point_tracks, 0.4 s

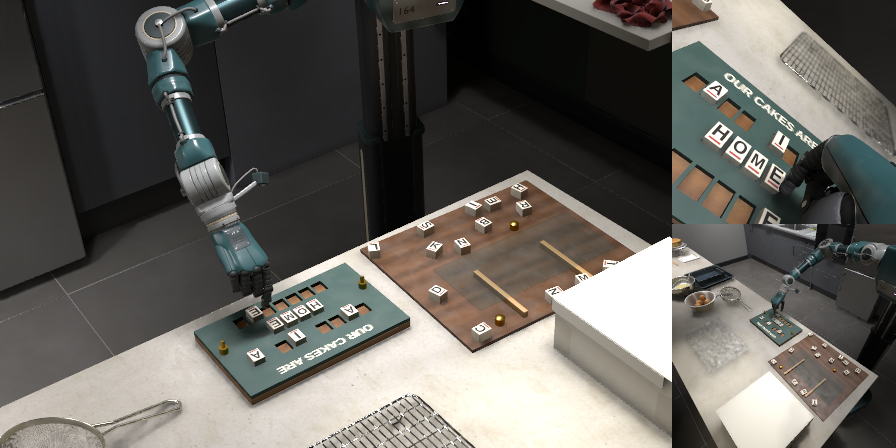R -144 126 1943, 8 83 56, 57 42 -70, 25, tips 15 19 124, 15 75 126, 6 43 73, -10 40 62, -22 39 56. Base. Camera 1268, -7 -82 -57
0: (247.3, 238.4, 1.876)
1: (249.0, 287.1, 1.959)
2: (261.9, 298.6, 1.927)
3: (0.015, 0.019, 0.124)
4: (0.015, 0.075, 0.126)
5: (0.006, 0.043, 0.073)
6: (-0.010, 0.040, 0.062)
7: (-0.022, 0.039, 0.056)
base: (0.000, 0.000, 0.000)

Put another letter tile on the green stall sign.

0: (286.8, 213.5, 1.888)
1: (283.5, 265.1, 1.966)
2: (303.9, 271.6, 1.944)
3: (0.015, 0.020, 0.124)
4: (0.015, 0.074, 0.126)
6: (-0.010, 0.040, 0.065)
7: (-0.021, 0.039, 0.059)
